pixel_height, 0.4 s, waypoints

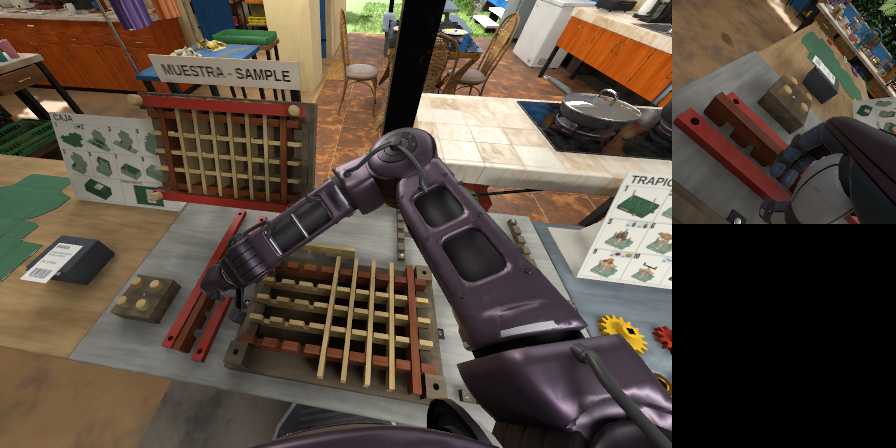R -231 491 210, -1 100 6, -99 -2 16, 19, tips 12 23 105, 20 55 105, 5 56 105, -8 34 55, -18 33 50. Base. Camera 603, 0 76 64, 100 0 0

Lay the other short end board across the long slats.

R228295113500500500499t500500500i500500500m500500500r500500500l500500500 B519571500
